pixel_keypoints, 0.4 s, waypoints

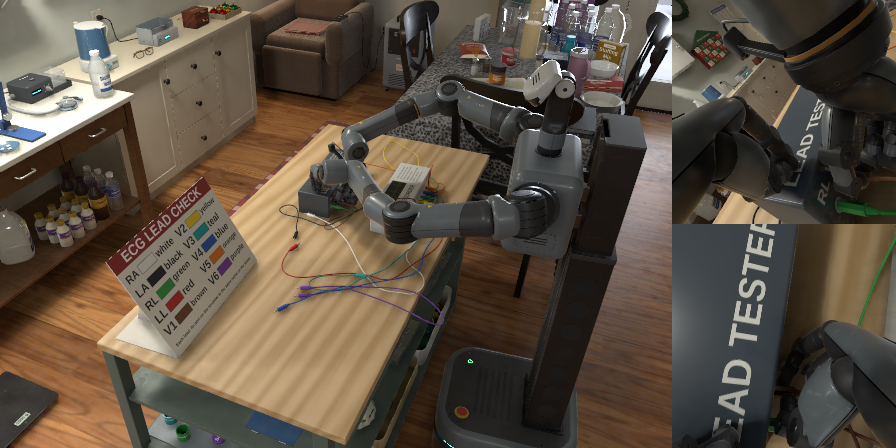R 12 -65 2024, -50 85 14, 56 19 81, 0, tips 14 36 106, 25 55 108, 6 45 63, -14 43 56. L -40 -118 1978, -10 61 78, 28 77 -57, 0, tips 16 -48 120, 24 -53 125, 6 -52 124, -13 -52 121. Base. Camera 1129, 0 -82 -57

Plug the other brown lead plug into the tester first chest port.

R519424501498469499503472503t505510495i499487492m500500500r500500500 L489414505488455505486449505t505480490i499517492m500509496r500500500
